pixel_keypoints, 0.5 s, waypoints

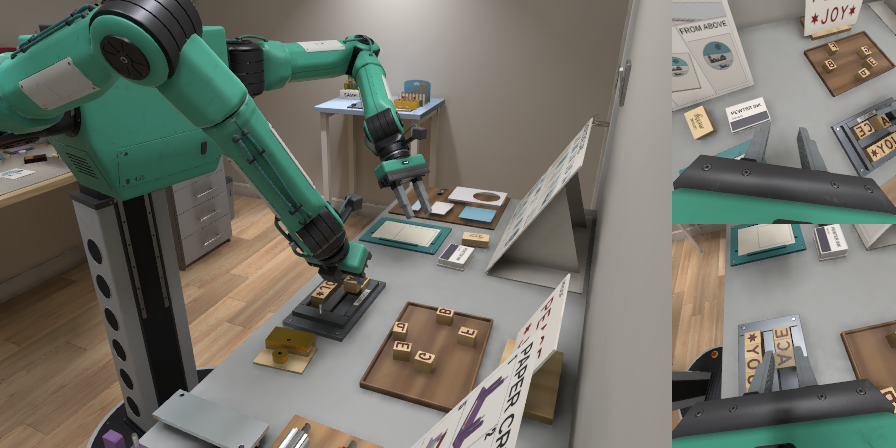R 31 101 991, 31 46 83, 89 17 -43, 27. L 180 -29 1123, 34 92 -20, -87 23 -44, 38. Base. Camera 562, -3 -91 -41

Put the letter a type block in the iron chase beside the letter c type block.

R497555513510590506520594517 L560406500 B500501500
